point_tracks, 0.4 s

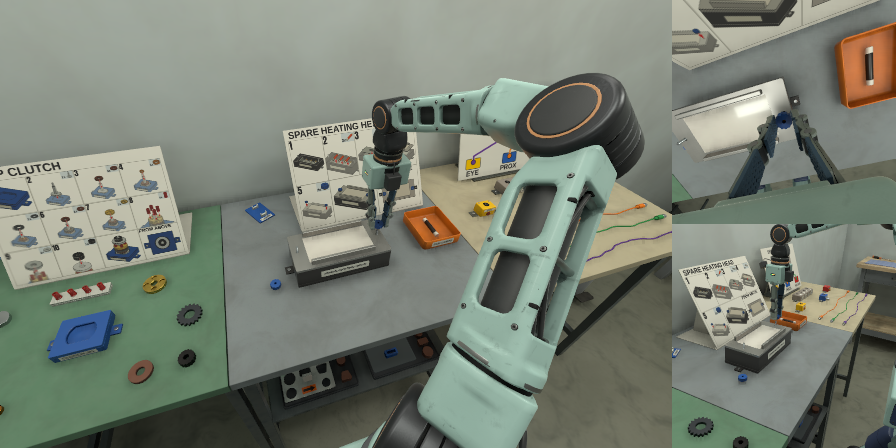R 112 -11 804, -1 75 66, 96 -18 22, 26. Base. Camera 650, 0 -74 -67
0: (383.0, 180.5, 0.724)
1: (369.5, 220.4, 0.799)
2: (385.7, 217.4, 0.809)
base: (0.000, 0.000, 0.000)

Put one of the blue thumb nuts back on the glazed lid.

0: (383.3, 182.7, 0.728)
1: (371.3, 221.9, 0.804)
2: (384.5, 219.4, 0.812)
